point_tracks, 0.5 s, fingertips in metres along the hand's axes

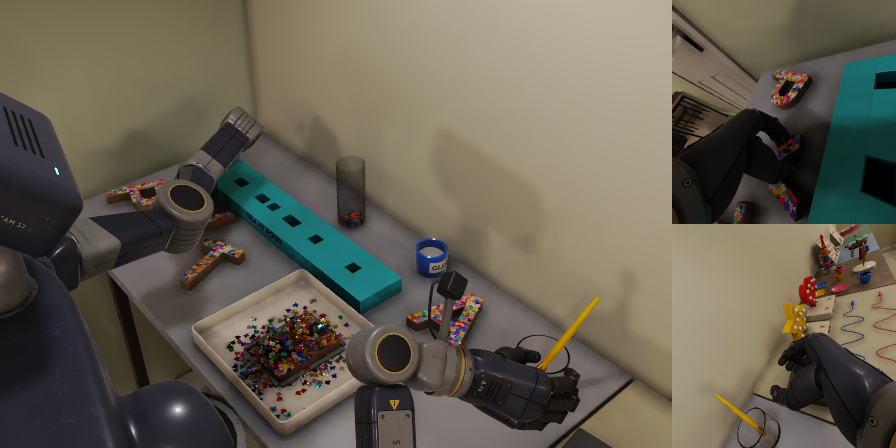R 265 179 936, 62 -2 78, 71 44 -56, 32, tips 15 23 124, 21 71 125, 4 70 125, -12 71 122, -28 73 109. L -288 -28 1579, 2 81 59, 99 4 -9, 26, tips 15 -27 124, 24 -67 125, 6 -68 125, -10 -40 66, -22 -39 60. Base. Camera 926, -2 -80 -59
0: (505.2, 384.8, 0.843)
1: (530.3, 355.9, 0.951)
2: (566.7, 378.6, 0.922)
3 thumb: (0.015, 0.023, 0.124)
4 index: (0.021, 0.071, 0.125)
5 middle: (0.004, 0.070, 0.125)
6 ring: (-0.012, 0.071, 0.122)
7 little: (-0.028, 0.073, 0.109)
10: (189.8, 160.9, 1.508)
11: (208.2, 210.3, 1.577)
12: (186.8, 209.4, 1.581)
13 thumb: (0.015, -0.027, 0.124)
14 index: (0.024, -0.067, 0.125)
15 middle: (0.006, -0.068, 0.125)
16 ring: (-0.010, -0.040, 0.066)
17 little: (-0.022, -0.039, 0.060)
base: (0.000, 0.000, 0.000)

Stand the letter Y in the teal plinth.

0: (505.1, 384.7, 0.843)
1: (530.1, 355.7, 0.951)
2: (566.8, 378.7, 0.922)
6 ring: (-0.012, 0.071, 0.121)
7 little: (-0.027, 0.072, 0.110)
10: (189.8, 160.8, 1.508)
11: (205.6, 210.2, 1.578)
12: (189.5, 209.5, 1.581)
13 thumb: (0.015, -0.029, 0.124)
14 index: (0.024, -0.059, 0.125)
15 middle: (0.006, -0.060, 0.125)
17 little: (-0.021, -0.038, 0.059)
